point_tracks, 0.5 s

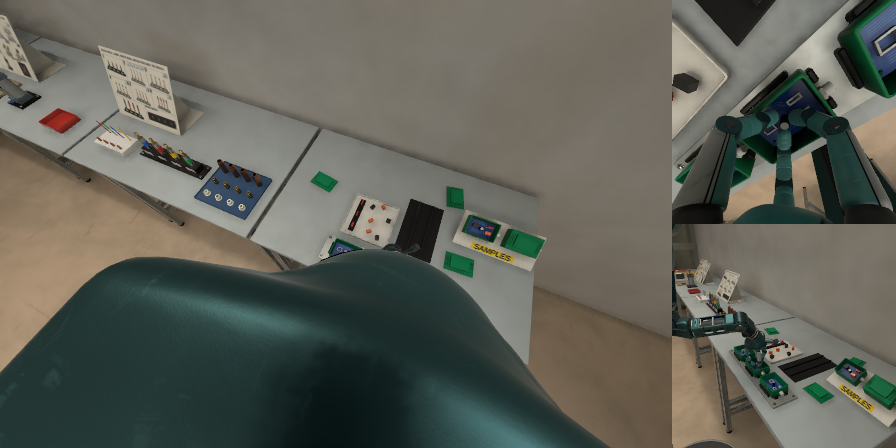R 179 161 828, 1 39 92, -8 92 -39, 16, tips 0 -17 153, 13 8 152, -15 9 152. Base. Camera 859, 0 -43 -90
0: (390.6, 258.4, 0.718)
1: (383.5, 261.7, 0.835)
2: (383.5, 271.4, 0.821)
3: (0.000, -0.017, 0.153)
4: (0.013, 0.008, 0.152)
5: (-0.015, 0.009, 0.152)
base: (0.000, 0.000, 0.000)

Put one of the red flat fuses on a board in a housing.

0: (391.7, 256.0, 0.697)
1: (384.2, 259.4, 0.815)
2: (384.4, 270.0, 0.800)
4: (0.015, 0.009, 0.152)
5: (-0.015, 0.008, 0.152)
